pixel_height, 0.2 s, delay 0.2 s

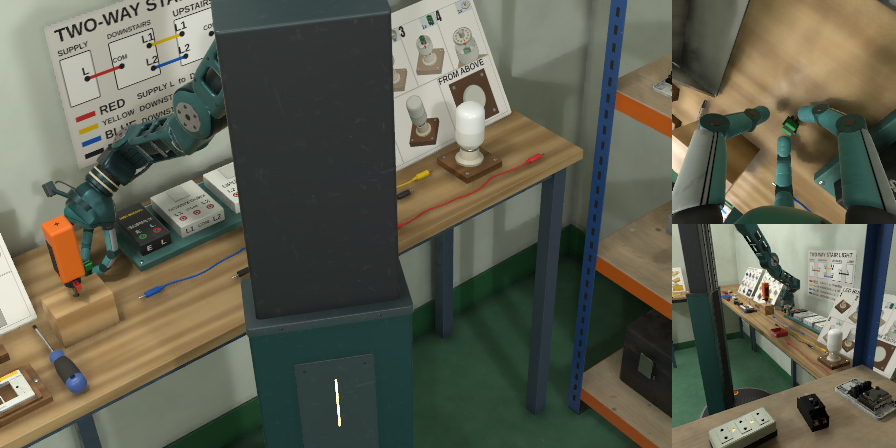R -540 1207 1493, -27 94 -21, 75 34 57, 40, tips 0 -28 152, 24 14 152, -24 14 152. Base. Camera 1240, -4 61 79, 100 6 0

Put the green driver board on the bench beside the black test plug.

R083262033500500500491t500508500i494496500m506496500 B500500500
